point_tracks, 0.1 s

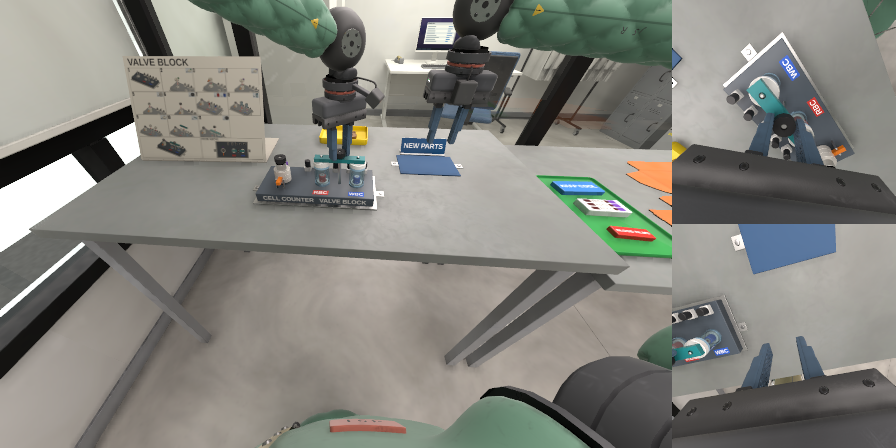R 232 -192 493, 0 72 69, 100 5 -6, 34. L 9 -172 539, 0 72 70, -81 41 -42, 28. Camera 1227, 0 -72 -69
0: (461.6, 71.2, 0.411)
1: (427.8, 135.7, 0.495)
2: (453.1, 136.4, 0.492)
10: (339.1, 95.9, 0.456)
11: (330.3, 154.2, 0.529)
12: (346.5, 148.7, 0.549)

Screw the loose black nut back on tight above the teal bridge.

0: (461.6, 71.2, 0.411)
1: (427.8, 135.7, 0.495)
2: (453.2, 136.5, 0.492)
10: (339.4, 95.7, 0.455)
11: (330.8, 152.5, 0.534)
12: (346.8, 150.2, 0.542)
